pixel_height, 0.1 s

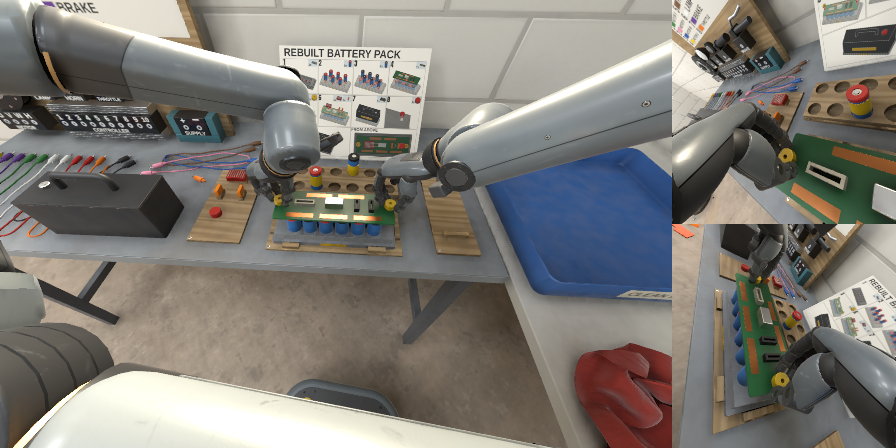R 118 389 367, 0 100 0, -73 0 68, 17, tips 17 30 123, 25 63 124, 6 63 125, -14 42 56. L -124 389 384, 0 100 -1, 73 -1 -69, 17, tips 17 -30 123, 25 -63 125, 6 -63 124, -13 -42 56. Base. Head 9 52. Camera 496, 0 78 62, 100 0 0

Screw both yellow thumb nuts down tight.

R390202107500500500486t500501500i500499500m500499500r500499500 L278196107500500500486t500499500i500501500m500501500r500501500
